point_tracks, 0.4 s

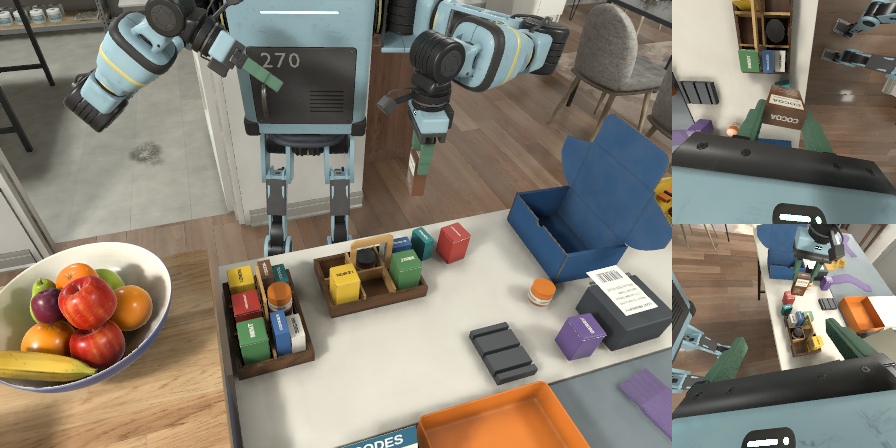R -121 -271 868, 80 48 35, 20 34 -92, 110. L 166 -126 901, -1 74 67, -9 -67 74, 48. Base. Camera 786, 1 -73 -68
0: (215.3, 41.5, 0.826)
1: (269.2, 79.3, 0.928)
2: (274.2, 82.8, 0.808)
10: (428.0, 103.8, 0.821)
11: (415.1, 150.0, 0.926)
12: (422.8, 169.4, 0.876)
base: (0.000, 0.000, 0.000)

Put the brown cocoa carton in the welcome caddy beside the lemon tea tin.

0: (215.2, 41.5, 0.826)
1: (269.1, 79.3, 0.928)
2: (274.1, 82.7, 0.808)
10: (401.0, 108.3, 0.808)
11: (396.0, 156.2, 0.909)
12: (392.1, 172.8, 0.867)
